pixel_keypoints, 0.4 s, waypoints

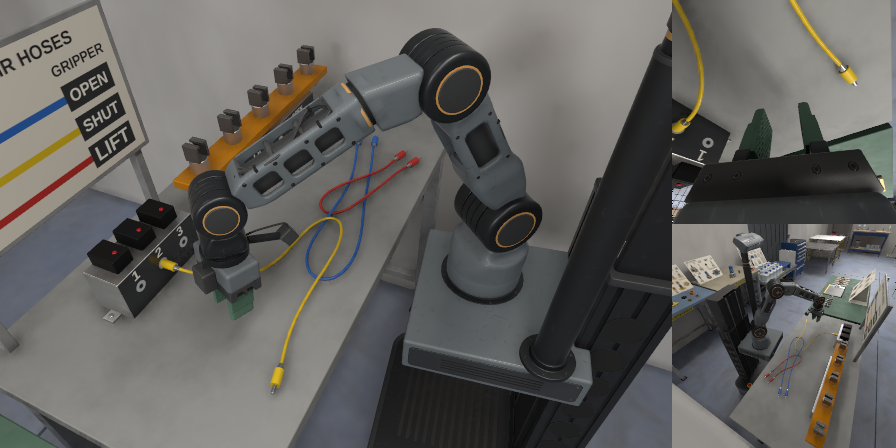R -161 118 766, -2 77 64, 66 49 -56, 35. Base. Camera 1551, -4 -74 -68

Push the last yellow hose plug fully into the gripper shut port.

R413557455407635449439652466 B500500500
